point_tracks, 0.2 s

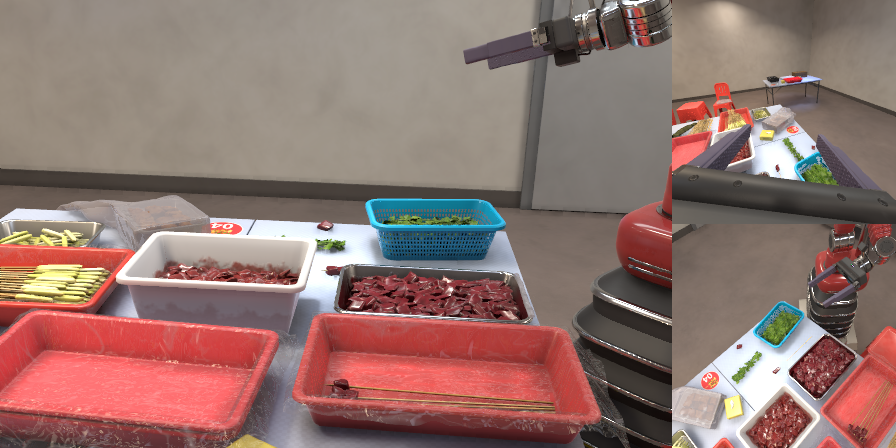R 260 -291 1370, -86 15 49, 48 -11 87, 120. Camera 613, 2 -94 -33
0: (550.7, 39.8, 1.311)
1: (469.7, 54.3, 1.309)
2: (494.5, 60.7, 1.431)

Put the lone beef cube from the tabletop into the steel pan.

0: (531.5, 51.9, 1.348)
1: (457.7, 71.1, 1.361)
2: (474.3, 70.9, 1.449)
